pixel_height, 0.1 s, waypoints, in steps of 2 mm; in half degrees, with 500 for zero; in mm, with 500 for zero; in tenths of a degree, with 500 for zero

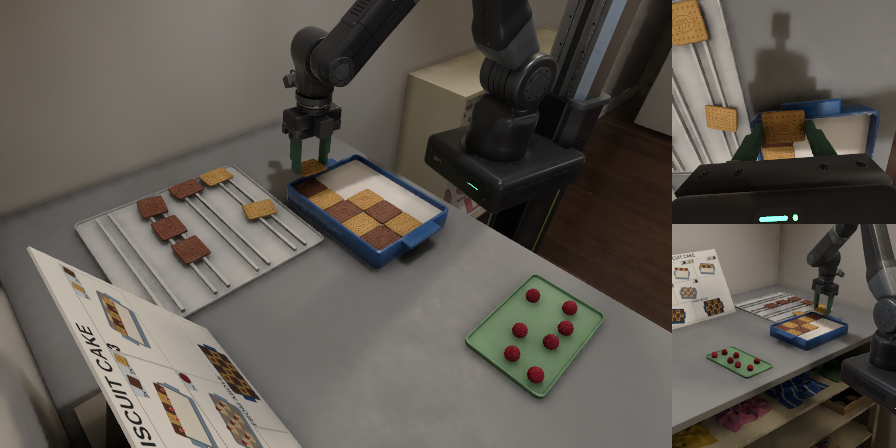R -35 493 787, -5 100 -4, 77 6 64, 59. Base. Camera 1419, 3 64 77, 100 -4 0

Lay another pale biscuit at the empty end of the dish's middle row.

R331163460500496500498 B500500500
